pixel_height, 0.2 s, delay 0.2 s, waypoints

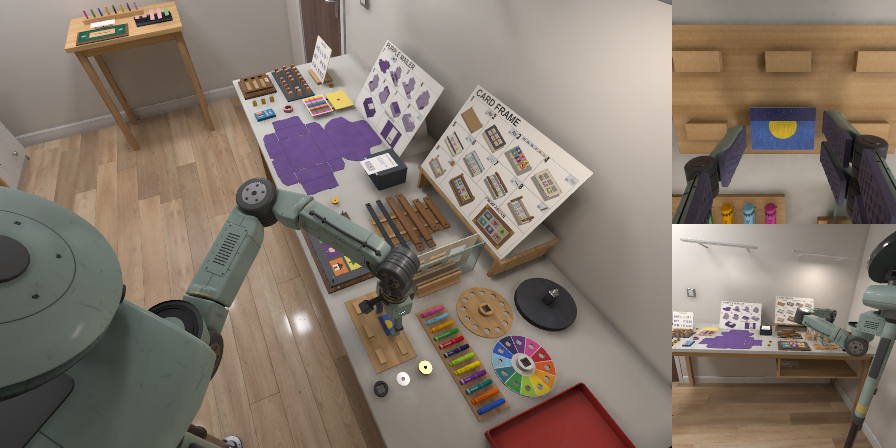R 103 875 395, 0 100 0, -37 0 93, 59. Base. Camera 920, -3 77 63, 100 4 0

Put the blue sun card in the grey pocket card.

R388321027500500500500 B500500499
